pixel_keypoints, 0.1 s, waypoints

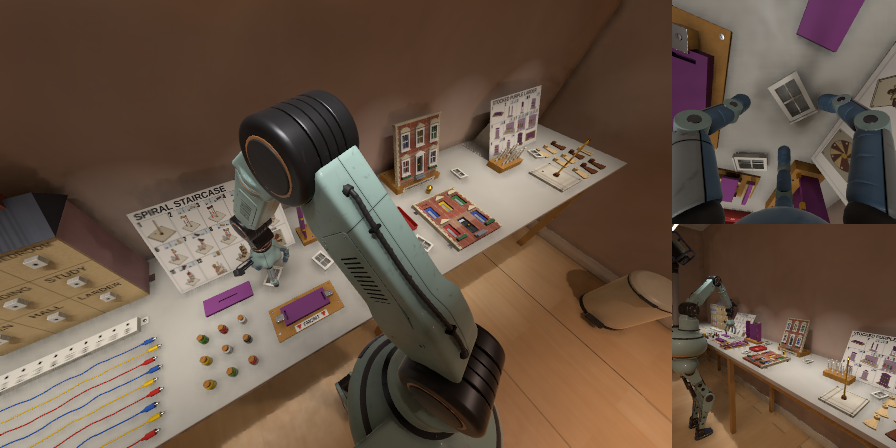R -208 151 744, 0 63 78, -34 -73 59, 85, tips 0 -51 147, 44 25 147, -44 25 147. Base. Camera 745, 0 -63 -78

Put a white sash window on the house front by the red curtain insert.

R428538502440589497434545505t500500500i500500500m500500500 B501501500
